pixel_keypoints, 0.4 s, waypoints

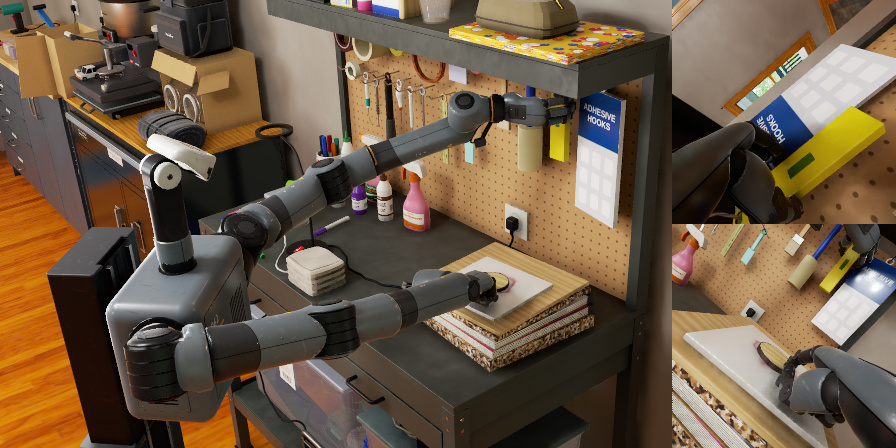R 320 183 1902, 36 68 64, 63 -68 37, 0, tips 35 77 94, 30 110 120, 6 40 65, -13 37 60. L 508 -267 1958, 82 -32 47, -56 -33 76, 39, tips 17 -18 123, 26 -74 125, 6 -74 124, -15 -74 121. Camera 1115, -8 -90 -44

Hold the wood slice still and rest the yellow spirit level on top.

R628571501640628501645619501t500500499i500495502m500499500r500500500 L657347477689324476704332481t502474493i499515497m500508498r500504499
